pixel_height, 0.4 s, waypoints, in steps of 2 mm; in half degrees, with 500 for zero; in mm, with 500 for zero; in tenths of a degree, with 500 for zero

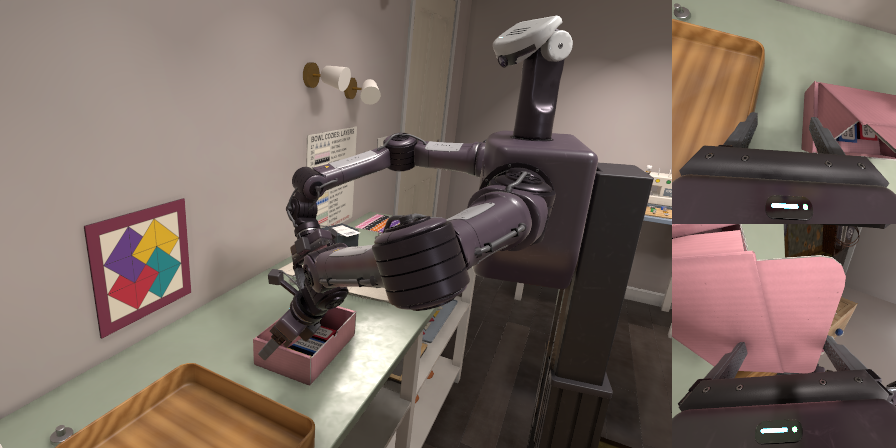R -18 495 1011, 28 69 -67, 69 -63 -36, 110. L -106 548 827, -49 80 33, 43 -11 89, 75. Base. Camera 1517, 1 32 95, 100 -4 0

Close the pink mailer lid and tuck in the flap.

R321283508501500501500 L244337475500507473516 B500500500
